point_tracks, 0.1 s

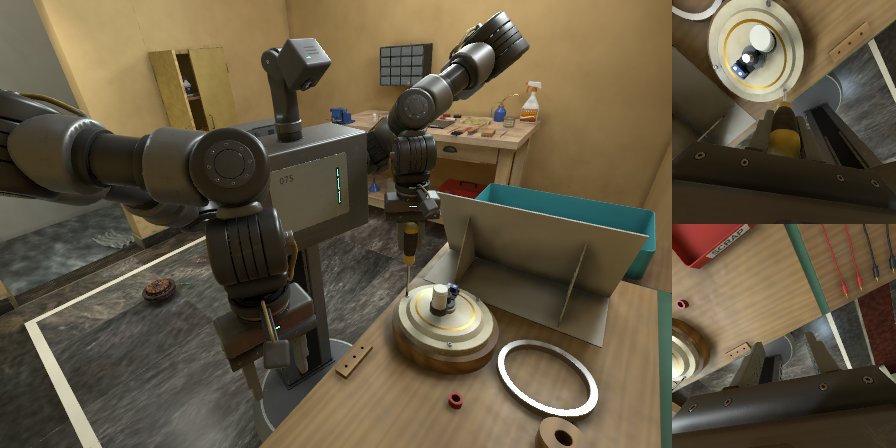R -77 205 441, 7 88 48, -83 32 -47, 56. L 167 45 736, 7 87 48, -100 4 9, 29. Base. Camera 634, -7 -87 -48
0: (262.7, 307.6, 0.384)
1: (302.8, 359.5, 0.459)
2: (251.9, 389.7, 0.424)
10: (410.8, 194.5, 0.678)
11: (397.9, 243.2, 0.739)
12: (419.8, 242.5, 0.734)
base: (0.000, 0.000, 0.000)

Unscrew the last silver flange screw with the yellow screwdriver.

0: (263.1, 308.2, 0.384)
1: (303.2, 360.1, 0.459)
2: (252.3, 390.3, 0.423)
10: (410.2, 195.8, 0.680)
11: (404.8, 245.5, 0.734)
12: (411.8, 242.7, 0.742)
